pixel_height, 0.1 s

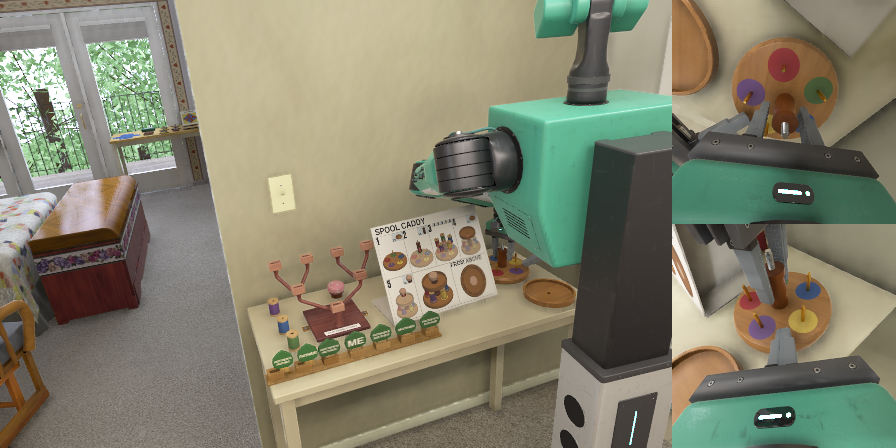R 588 809 1481, -80 54 26, 29 -2 96, 0. L 510 782 1500, 0 100 0, -69 0 72, 42. Base. Camera 849, -3 38 92, 100 9 0

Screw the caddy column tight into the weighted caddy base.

R526266027498500497500 L501254066500498500500 B500500500
